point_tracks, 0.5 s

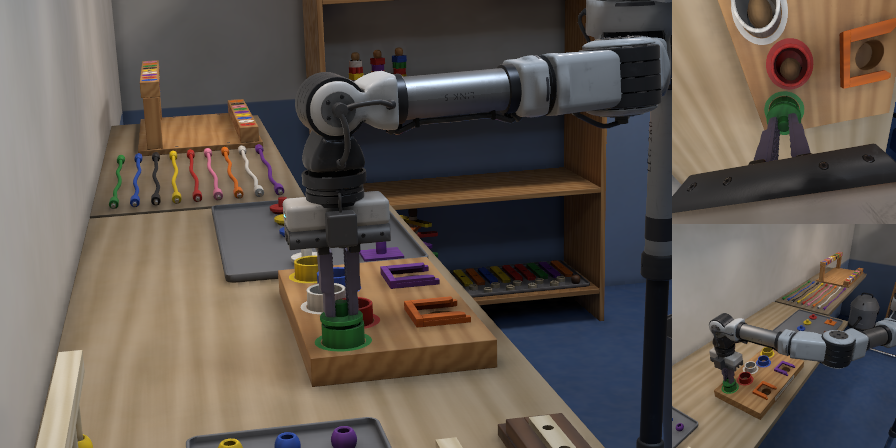R 5 89 1251, 5 97 25, 99 -9 14, 14. Base. Camera 481, -5 -97 -25
0: (334.3, 198.2, 1.222)
1: (324.5, 304.3, 1.249)
2: (354.9, 301.3, 1.254)
base: (0.000, 0.000, 0.000)

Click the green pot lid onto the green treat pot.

0: (335.4, 213.6, 1.226)
1: (328.6, 318.6, 1.254)
2: (352.9, 316.2, 1.258)
